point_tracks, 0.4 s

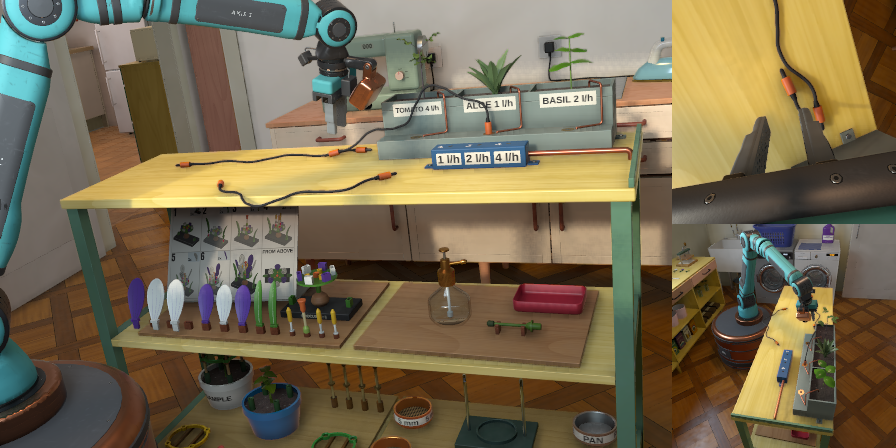R 2 -217 1654, 4 84 54, 49 -49 72, 32. Camera 1154, -14 -94 -31
0: (333.4, 71.0, 1.589)
1: (329.9, 128.1, 1.635)
2: (341.5, 118.8, 1.672)

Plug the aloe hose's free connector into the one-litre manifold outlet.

0: (332.9, 87.5, 1.625)
1: (323.7, 141.4, 1.676)
2: (339.1, 133.5, 1.709)
